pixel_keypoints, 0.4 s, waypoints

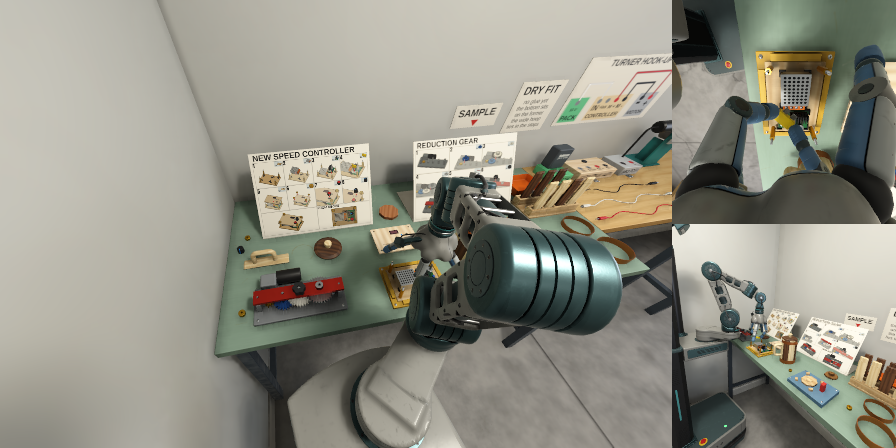R 243 123 696, 0 70 72, 55 -59 58, 25, tips 0 -22 157, 111 0 148, 0 22 157, -112 0 148. Base. Camera 699, 0 -70 -71

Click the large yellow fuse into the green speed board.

R597526507583572513587561500t500503499i500500500m500496498r500500500 B500500500
